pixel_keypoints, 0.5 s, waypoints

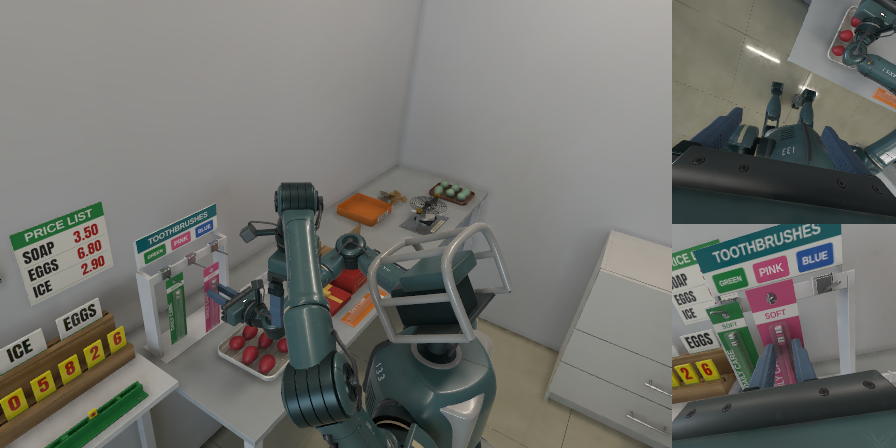R -332 185 1300, -83 -36 42, 54 -39 75, 23. L -79 142 875, -7 86 50, 39 -44 81, 110. Base. Camera 1040, 8 -86 -50

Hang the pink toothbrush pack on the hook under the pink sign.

R403620514367597515377588510 B500500500
